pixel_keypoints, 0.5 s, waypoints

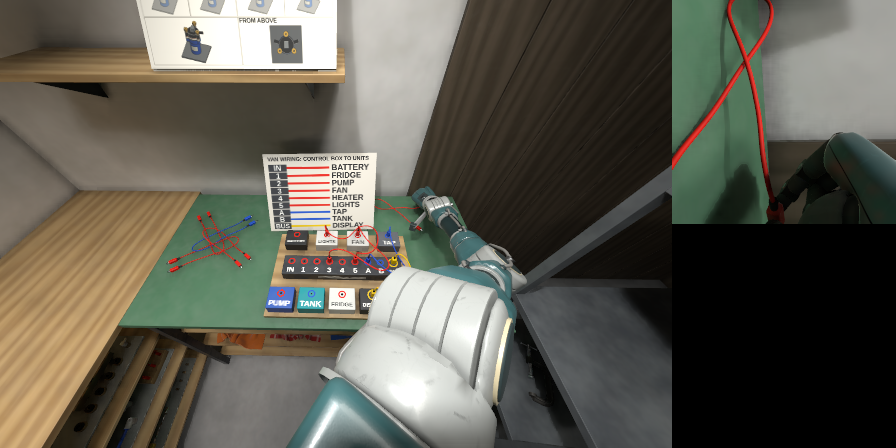R 378 -83 956, 54 16 83, -52 -71 47, 0, tips 15 36 124, 16 58 125, 6 44 67, -10 40 59, -21 41 54. Base. Head -54 49. Camera 1520, 0 -65 -76

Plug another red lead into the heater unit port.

R589443429596463434593457435t501510497i501490496m500501496r500501498l500501498 B500500500
